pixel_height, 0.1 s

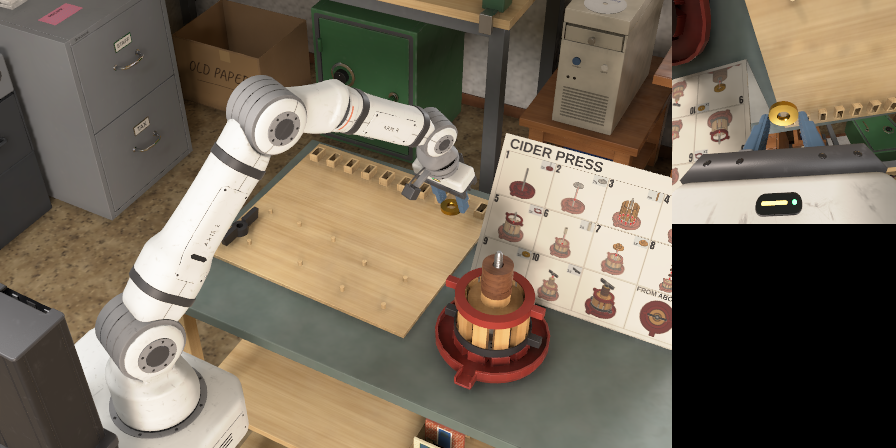R 171 1157 1406, 22 94 27, -78 0 63, 41. Base. Camera 1303, -3 65 76, 100 5 0

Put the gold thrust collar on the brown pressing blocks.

R461205175499498500491 B500500500
